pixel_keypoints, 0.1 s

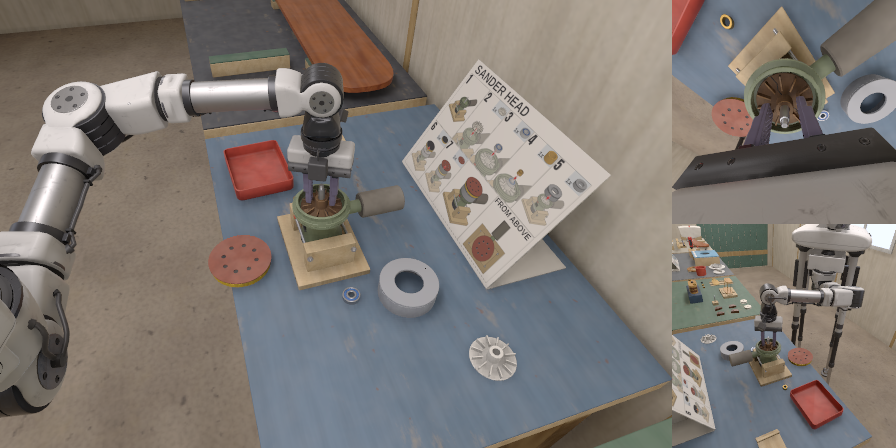R -29 -52 829, -3 69 73, 99 13 -8, 35. Base. Camera 1512, 3 -69 -73

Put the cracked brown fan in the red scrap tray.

R485382500479457498489458502 B500500500
